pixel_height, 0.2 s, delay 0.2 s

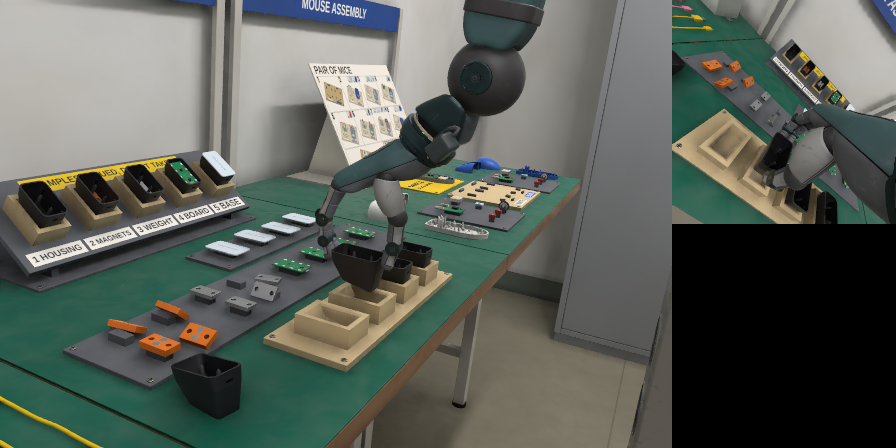R 45 227 683, 0 100 0, -88 0 48, 53, tips 14 12 124, 24 80 125, 6 80 125. Base. Camera 310, 2 28 96, 100 -8 0

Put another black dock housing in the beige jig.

R358251083500500500485t501509499i499496499m500497499 B489500500
